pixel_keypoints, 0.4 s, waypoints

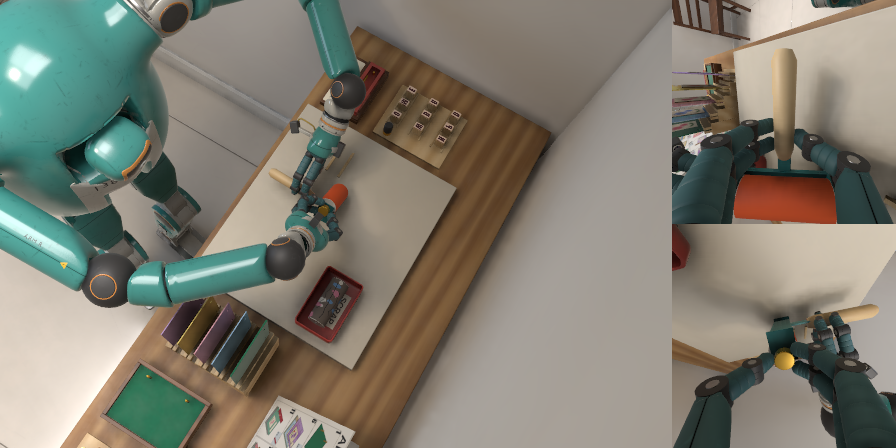R -26 -24 1358, 26 -36 89, -78 -62 -2, 18, tips 0 -19 145, 12 15 147, -12 16 146. L -71 -76 1435, -41 82 40, 30 -30 91, 15, tips 0 17 145, 12 -16 146, -12 -15 146. Base. Camera 1412, 7 -32 -94

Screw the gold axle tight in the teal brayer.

R467515501489486501482476500t500528486i500479491m500479491 L489374500468444495465447505t500471485i500523490m500521490
